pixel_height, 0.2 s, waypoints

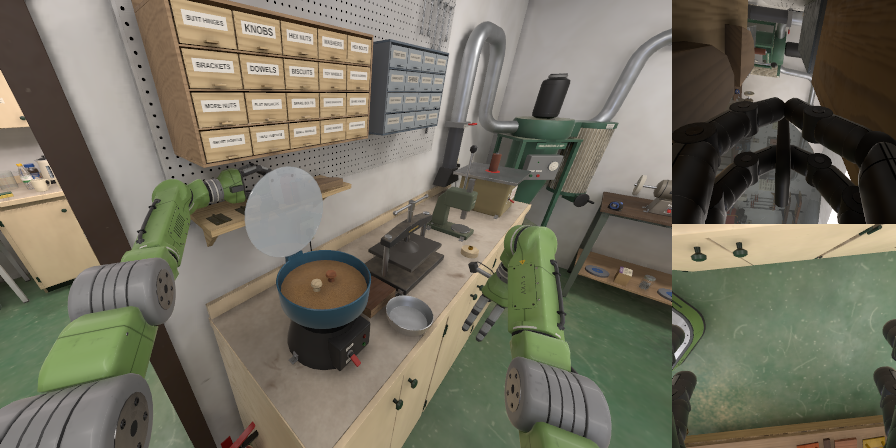R 406 541 507, -6 99 12, 75 -4 66, 126, tips 18 -74 147, 18 74 147, -18 74 147, -18 -74 147. L -199 223 743, 73 0 68, -7 -99 7, 0, tips 18 6 146, 18 -7 146, -18 -7 145, -18 6 145. Camera 733, 0 45 89, 100 0 0

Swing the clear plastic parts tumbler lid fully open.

R482314194500497499500t500503500i500497500m500497500r500503500 L268177509500500500500t500499499i500502499m500502499r500498499
